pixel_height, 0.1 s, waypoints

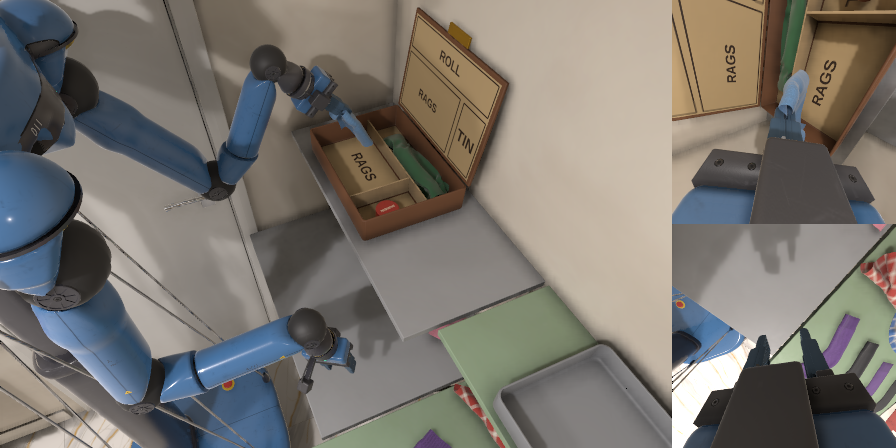R -45 1012 450, 24 97 10, 94 -21 -25, 45. L -17 644 911, 66 71 25, -66 70 -26, 3. Base. Camera 1196, -4 75 65, 100 5 0

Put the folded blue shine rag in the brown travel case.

R339363184500499500500 L347110539500500500502 B500500500
